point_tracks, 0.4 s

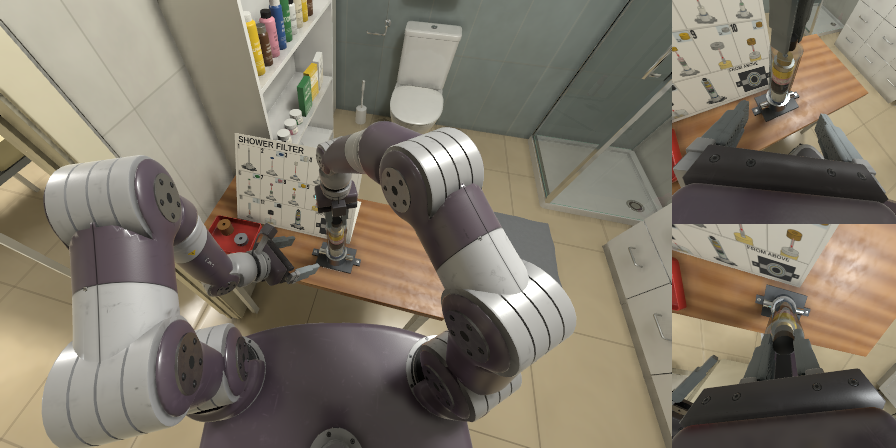R 1 -11 729, 1 56 83, 98 -15 10, 29. L -90 79 699, 60 -8 79, 64 64 -42, 94. Base. Head 0 56. Camera 819, 0 -56 -83
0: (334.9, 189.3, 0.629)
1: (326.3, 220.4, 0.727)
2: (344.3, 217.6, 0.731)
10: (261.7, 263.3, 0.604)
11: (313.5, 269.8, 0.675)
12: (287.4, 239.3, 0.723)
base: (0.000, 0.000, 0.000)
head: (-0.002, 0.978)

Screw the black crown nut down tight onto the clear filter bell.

0: (334.4, 189.9, 0.631)
1: (331.5, 217.9, 0.733)
2: (338.3, 220.5, 0.728)
10: (261.6, 263.2, 0.604)
11: (313.4, 269.7, 0.675)
12: (287.3, 239.2, 0.723)
head: (-0.001, 0.976)
